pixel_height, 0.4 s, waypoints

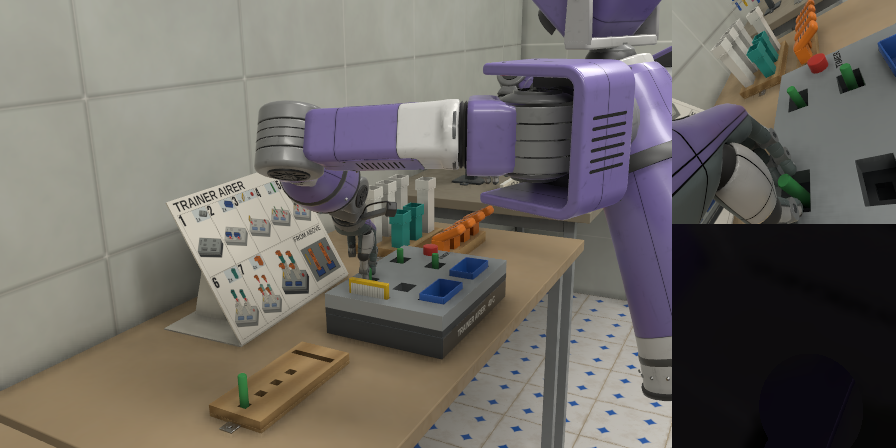R 347 321 1496, 0 100 0, -60 0 -80, 62, tips 15 8 125, 24 85 126, 6 85 126, -10 40 66. L 42 458 1276, 3 100 4, -17 4 -98, 21, tips 15 -30 124, 24 -66 125, 6 -64 125, -10 -41 62. Base. Camera 563, -1 27 96, 100 4 0

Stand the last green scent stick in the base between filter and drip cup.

R498173242500500500501t500500500i500500500m500500500r500500499 L365263121t500500500i500501500m501500500r500501503 B500500500
